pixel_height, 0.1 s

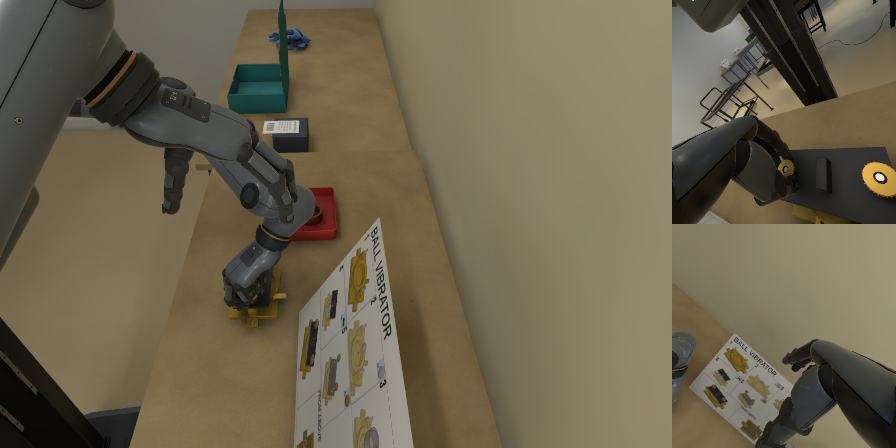R -117 305 372, 0 100 0, 99 0 13, 96, tips 17 -13 122, 29 106 123, 6 107 125, -18 107 121. L -177 713 568, 1 100 -2, 80 1 60, 19, tips 18 -26 124, 25 -62 124, 6 -62 123, -14 -43 56. Base. Camera 778, 0 68 74, 100 1 0

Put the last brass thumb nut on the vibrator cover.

R227198474500500500500t500500500 L247296062501515501486t499500500i500501500m500499500r500500500 B500500500
